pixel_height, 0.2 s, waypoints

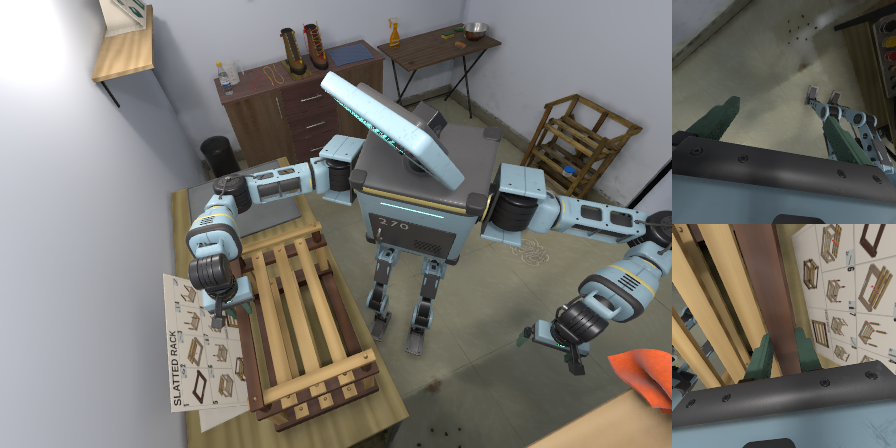R -327 769 346, 0 100 -1, -95 0 -32, 29. L 496 950 279, 0 100 0, -92 -1 39, 110. Base. Camera 1084, -7 77 63, 100 9 0

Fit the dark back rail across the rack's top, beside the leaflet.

R241311309501501500471 L542349135500500500500 B500500500
